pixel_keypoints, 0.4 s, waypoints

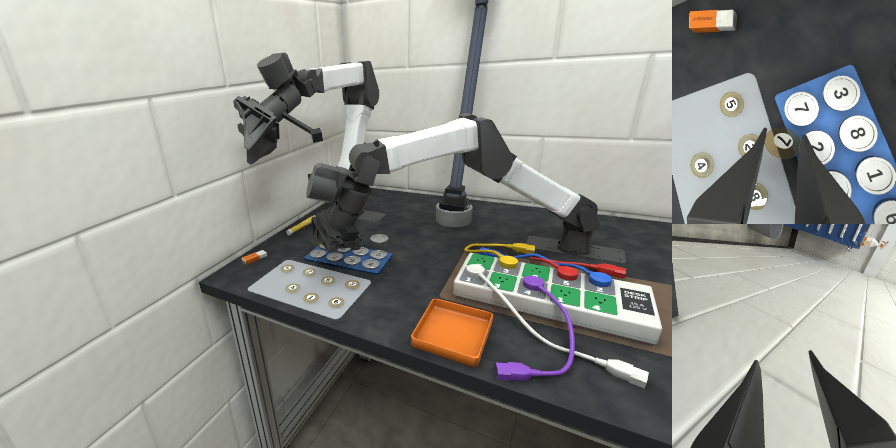R -177 -149 781, -57 69 -45, 10 -49 -87, 44. L -38 34 886, -33 72 61, 85 -5 52, 31. Camera 455, -7 -91 -40

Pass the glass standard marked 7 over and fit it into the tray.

R451345500416406497414378504 L496474526489528521472530526
